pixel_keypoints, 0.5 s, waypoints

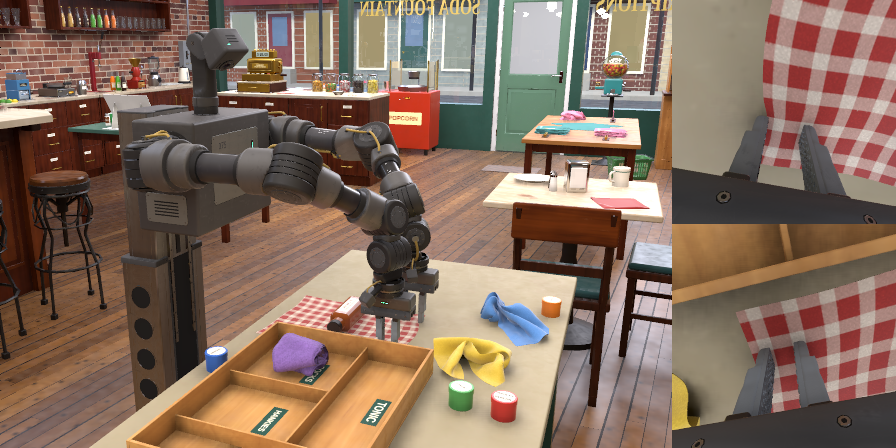R 114 265 1465, 1 96 26, -92 -10 38, 20. L 187 223 1616, 1 96 26, -92 -10 38, 30. Base. Camera 657, 0 -96 -26

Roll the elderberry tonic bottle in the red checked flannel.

R547600503551678505542675500 L572566503565634500577637505 B500500500
